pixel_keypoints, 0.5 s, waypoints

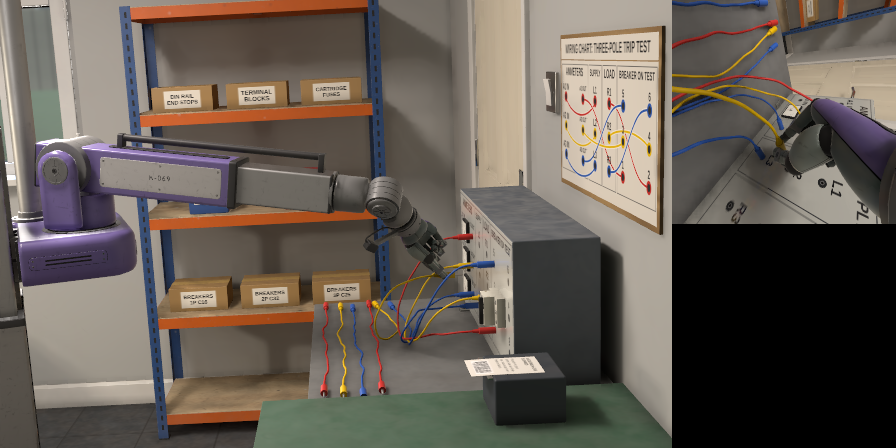R 222 104 1914, 68 73 0, 1 -1 100, 0, tips 15 39 122, 16 61 122, 7 33 70, -8 29 64, -17 31 57. Base. Camera 1391, -5 -98 -18

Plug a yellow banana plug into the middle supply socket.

R569512500609575500608574500t502508497i501494499m500500503r499500501l501500503
